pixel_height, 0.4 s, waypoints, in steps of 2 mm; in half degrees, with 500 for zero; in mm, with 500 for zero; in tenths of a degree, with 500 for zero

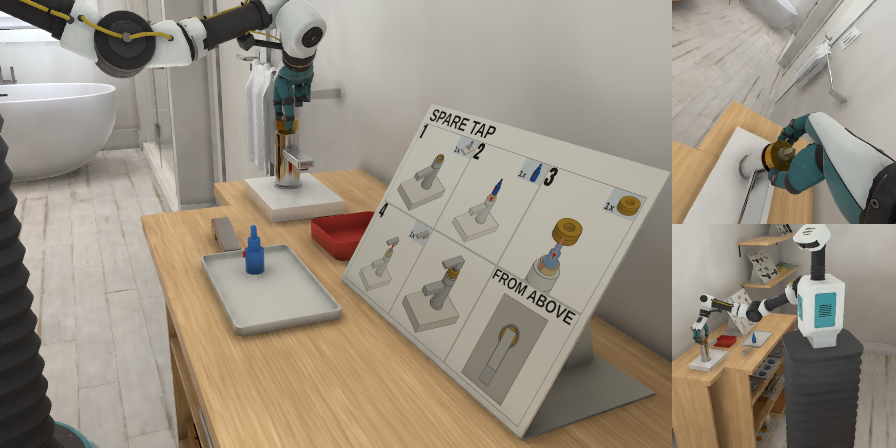R -100 269 1347, 0 100 0, -23 0 97, 42, tips 16 18 124, 24 75 125, 6 75 125, -10 43 56, -22 42 51. Base. Camera 1286, 0 34 94, 100 0 0

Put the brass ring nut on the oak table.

R286118511500478501484t500525494i498487498m500486495r500499500l500500500 B500500500
